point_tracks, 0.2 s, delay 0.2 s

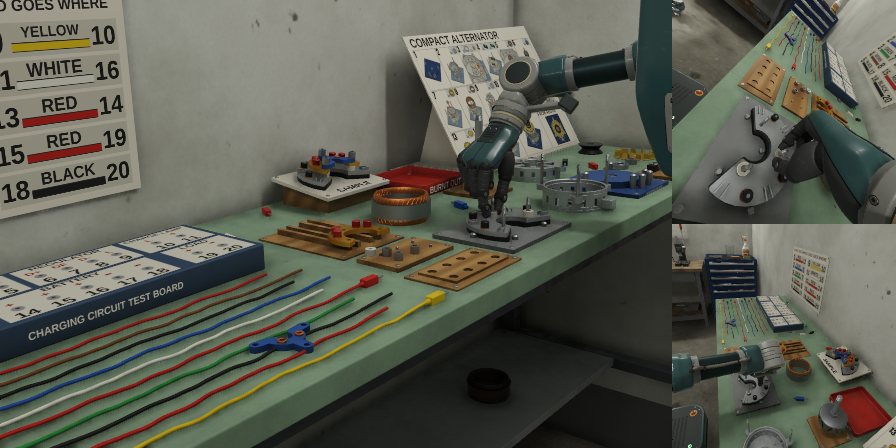R 257 -26 1332, 4 96 26, -76 20 -62, 5, tips 16 32 124, 16 59 126, 7 45 63, -10 42 56, -22 41 51. Base. Camera 368, -4 -96 -27
0: (490.6, 135.4, 1.301)
1: (494.7, 205.8, 1.340)
2: (485.2, 208.7, 1.325)
3: (0.016, 0.032, 0.124)
4: (0.016, 0.059, 0.126)
5: (0.007, 0.045, 0.063)
6: (-0.010, 0.042, 0.056)
7: (-0.022, 0.041, 0.051)
base: (0.000, 0.000, 0.000)

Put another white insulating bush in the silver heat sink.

0: (490.6, 135.3, 1.301)
1: (495.2, 205.6, 1.342)
2: (484.4, 208.7, 1.324)
3: (0.016, 0.029, 0.124)
4: (0.015, 0.062, 0.126)
5: (0.007, 0.045, 0.062)
6: (-0.010, 0.041, 0.056)
7: (-0.021, 0.041, 0.051)
